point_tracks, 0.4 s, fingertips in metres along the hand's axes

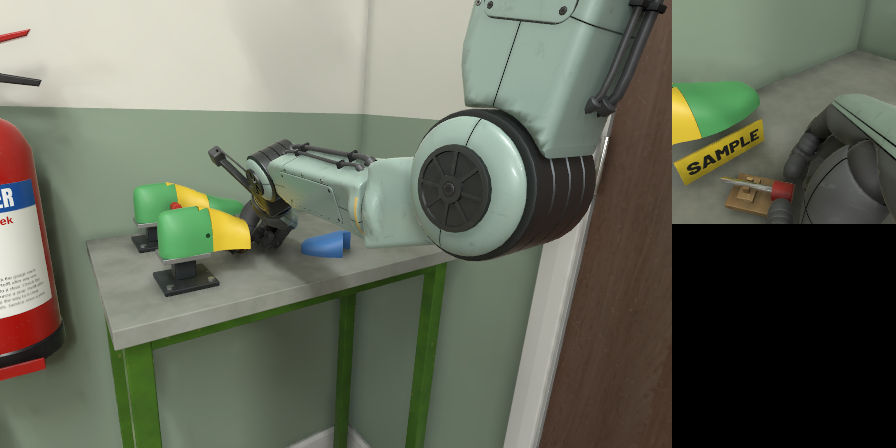R -177 42 783, -56 70 44, 39 -25 89, 12, tips 22 33 128, 24 77 130, 8 52 88, -13 48 79. Base. Camera 280, 4 -96 -29
0: (273.6, 199.4, 0.730)
1: (237.5, 247.2, 0.769)
2: (247.3, 242.3, 0.798)
3 thumb: (0.022, 0.033, 0.128)
4 index: (0.024, 0.077, 0.130)
5 middle: (0.008, 0.052, 0.088)
6 ring: (-0.013, 0.048, 0.079)
base: (0.000, 0.000, 0.000)

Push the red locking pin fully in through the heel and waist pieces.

0: (272.9, 200.5, 0.731)
1: (236.6, 248.4, 0.769)
2: (247.1, 243.1, 0.799)
3 thumb: (0.022, 0.033, 0.129)
4 index: (0.023, 0.079, 0.131)
5 middle: (0.008, 0.052, 0.089)
6 ring: (-0.013, 0.048, 0.080)
